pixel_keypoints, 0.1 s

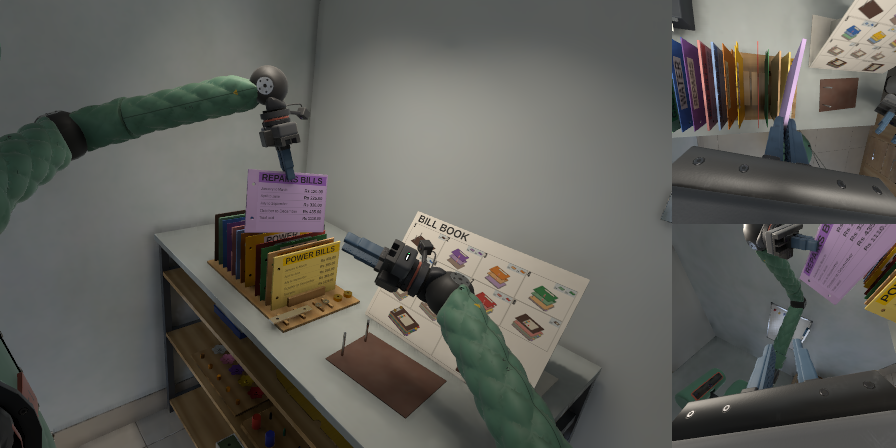R 27 38 803, -88 -45 16, -10 50 86, 25. L -114 -120 1013, 19 94 29, 51 15 -85, 4. Base. Camera 605, 10 -93 -36

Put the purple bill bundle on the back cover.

R569571500 L441351490453426474451428469 B500500500
